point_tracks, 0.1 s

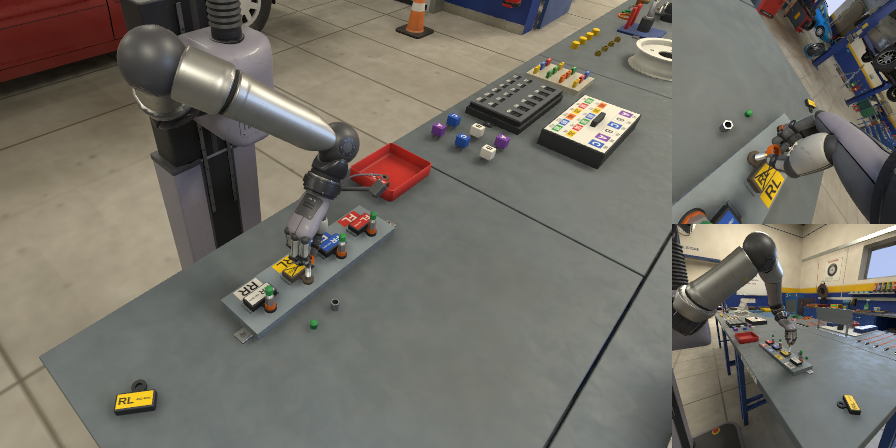R -47 57 809, -5 74 68, -55 55 -63, 11, tips 13 27 104, 20 51 106, 6 50 106, -8 35 50. Base. Camera 1524, 4 -74 -68
0: (308.5, 202.8, 0.728)
1: (313.1, 250.3, 0.819)
2: (302.7, 260.9, 0.799)
3: (0.013, 0.027, 0.104)
4: (0.020, 0.051, 0.106)
5: (0.006, 0.050, 0.106)
6: (-0.008, 0.035, 0.050)
base: (0.000, 0.000, 0.000)

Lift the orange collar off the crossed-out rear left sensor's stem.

0: (326.0, 193.6, 0.713)
1: (326.8, 244.8, 0.801)
2: (320.2, 251.6, 0.788)
3: (0.014, 0.034, 0.103)
4: (0.019, 0.048, 0.105)
5: (0.005, 0.046, 0.104)
